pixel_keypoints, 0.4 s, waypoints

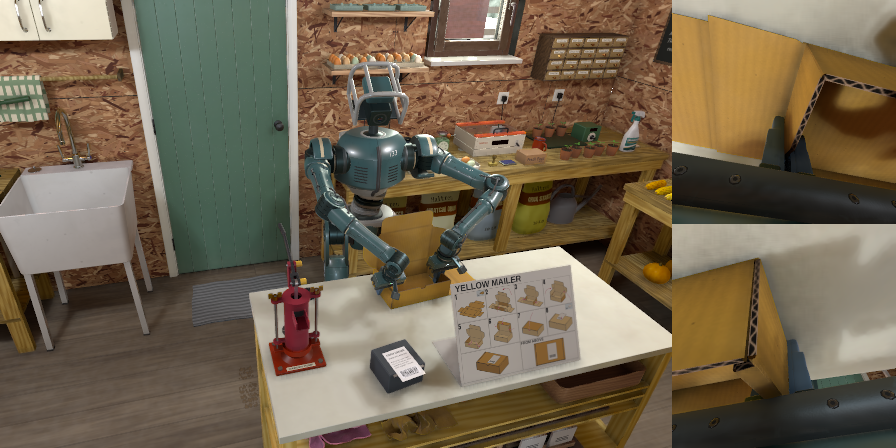R 167 246 1736, -19 56 81, -93 16 -33, 10. L 387 214 1808, -10 76 65, -93 16 -34, 3. Base. Camera 1090, 3 -87 -50

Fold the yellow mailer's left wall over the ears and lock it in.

R553577500547598501541599503 L608544496595578494605575498 B500501500
